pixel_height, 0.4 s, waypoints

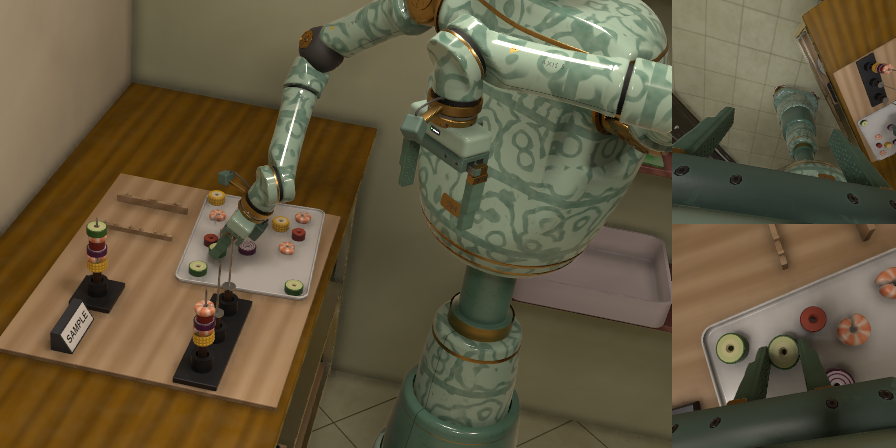R -96 1211 1758, -48 87 13, 27 0 96, 33. L 216 695 1172, 0 100 0, -59 0 81, 110. Base. Camera 1254, 6 54 84, 99 -12 0

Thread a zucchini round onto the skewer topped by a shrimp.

R219229114500493500494 L434197560 B500500500
